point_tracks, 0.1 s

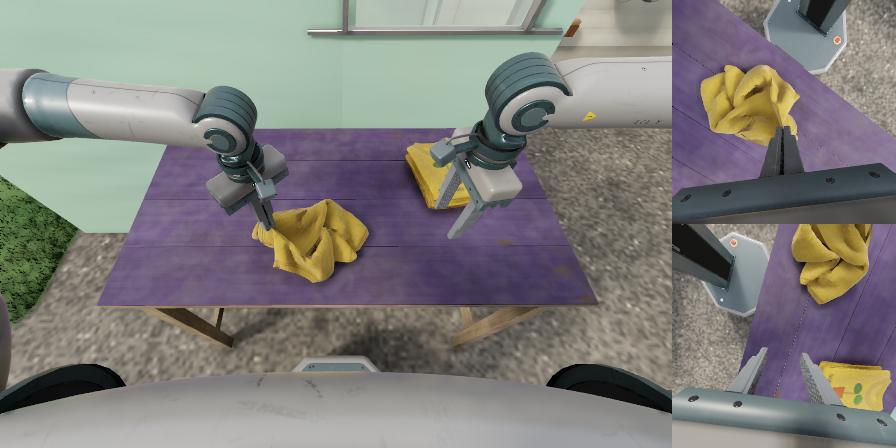R 218 -12 552, 0 53 85, -17 -84 52, 59. L -146 -3 608, 1 52 85, -72 60 -36, 2. Base. Head 0 58. Camera 651, 0 -53 -85
0: (473.5, 174.8, 0.450)
1: (455.9, 234.1, 0.531)
2: (440.4, 200.4, 0.573)
10: (251.9, 185.7, 0.506)
11: (262.1, 224.6, 0.604)
12: (270.3, 218.5, 0.612)
base: (0.000, 0.000, 0.000)
head: (0.000, 1.011)

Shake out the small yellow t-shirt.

0: (473.5, 174.8, 0.450)
1: (455.9, 234.1, 0.531)
2: (440.4, 200.3, 0.573)
10: (238.5, 174.8, 0.481)
11: (252.3, 217.4, 0.579)
12: (259.2, 210.8, 0.587)
